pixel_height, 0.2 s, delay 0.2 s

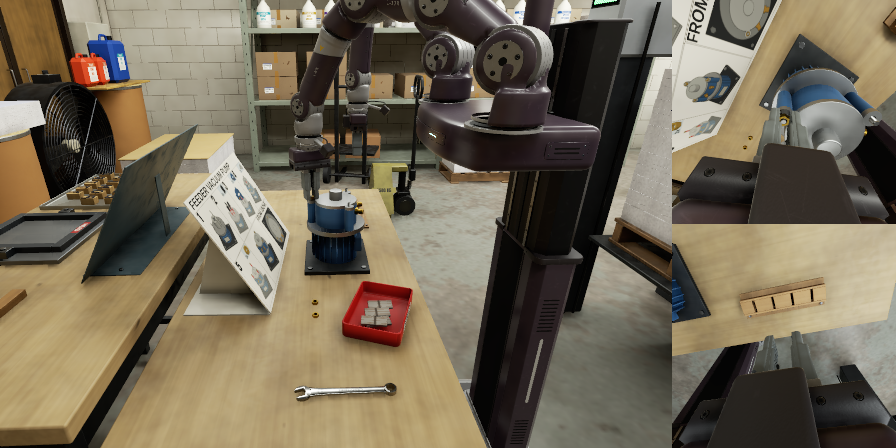R 66 303 1301, -1 100 0, -3 0 100, 20. L -67 344 988, 1 100 -1, 92 -1 39, 12. Base. Camera 534, 0 40 92, 100 1 0

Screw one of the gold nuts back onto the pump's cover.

R356150230500500500500 L310193189501599500488 B500500500
